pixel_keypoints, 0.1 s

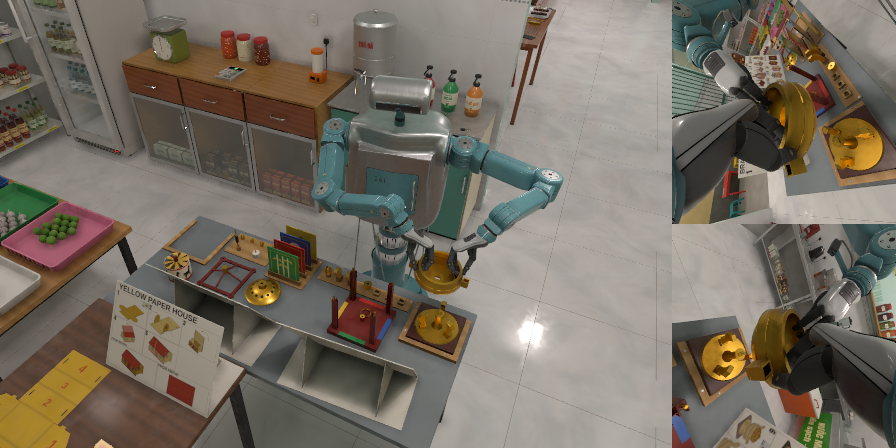R 267 138 1558, -4 95 32, 99 7 -10, 3, tips 13 37 124, 17 52 125, 4 57 126. L 400 152 1545, -3 95 31, 99 6 -10, 2, tips 16 -38 123, 23 -52 125, 5 -58 124. Base. Camera 1404, -1 -77 -64

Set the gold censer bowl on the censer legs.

R583509500578561499582561500t509523491i502484493m500492496 L627515500624568500620568500t502481491i497515493m500508496 B503523505
